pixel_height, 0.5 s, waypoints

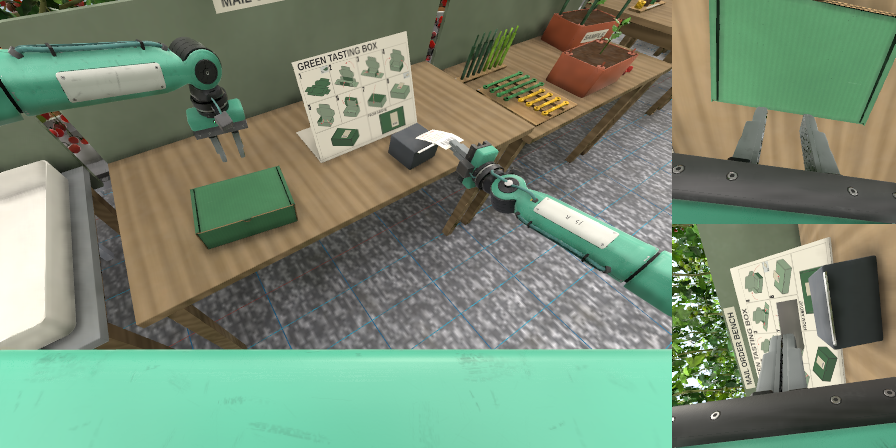R 328 495 611, -34 8 94, 3 100 -8, 0. L -254 448 521, 1 100 0, -93 1 -37, 33. Base. Head 0 55. Camera 640, 0 82 57, 100 0 0

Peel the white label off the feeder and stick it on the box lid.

R437148144499502500499 L232152192 B500500500
